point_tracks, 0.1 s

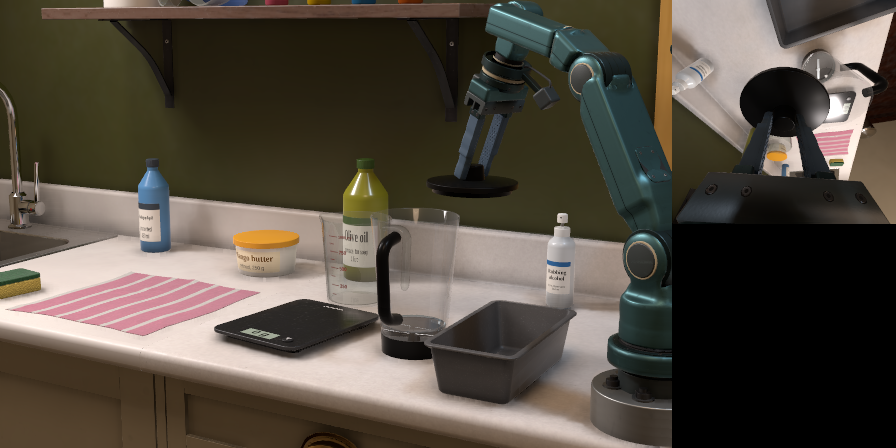R 200 -81 1540, -23 85 47, -80 11 -59, 33. Camera 1391, -1 -98 -19
0: (496.2, 93.1, 1.483)
1: (484.7, 166.4, 1.555)
2: (458.7, 169.4, 1.524)

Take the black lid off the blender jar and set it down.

0: (519.5, 113.6, 1.518)
1: (511.0, 184.3, 1.589)
2: (487.5, 186.5, 1.570)
